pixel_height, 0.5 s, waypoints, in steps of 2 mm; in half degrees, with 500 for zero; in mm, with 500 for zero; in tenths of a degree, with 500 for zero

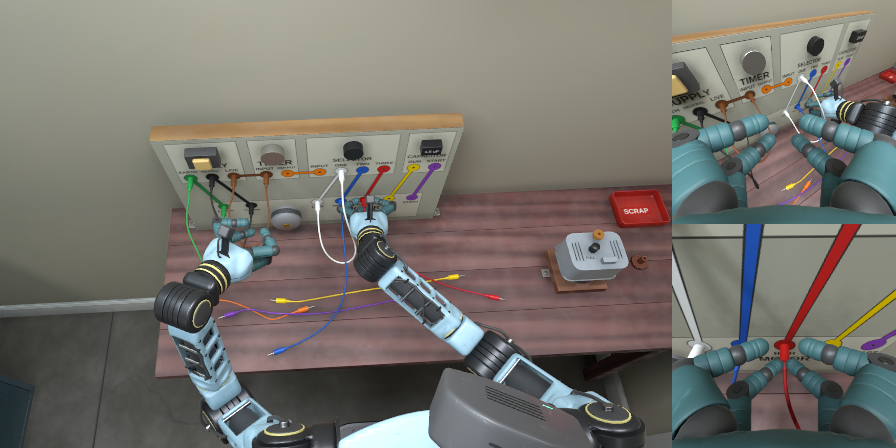R 68 1059 602, -5 49 87, 100 0 6, 25, tips 19 -21 109, 19 21 110, -19 9 130, -19 -8 130. L -145 854 428, 41 42 81, 89 0 -45, 25, tips 19 20 109, 19 -21 109, -19 -17 131, -19 17 131. Base. Camera 1996, 0 89 46, 100 0 0

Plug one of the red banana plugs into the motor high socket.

R364204468502499500501t500500500i500500500m500489496r500508497 L257227570500499500499t500499499i500499499m500499500r500500499 B500500500
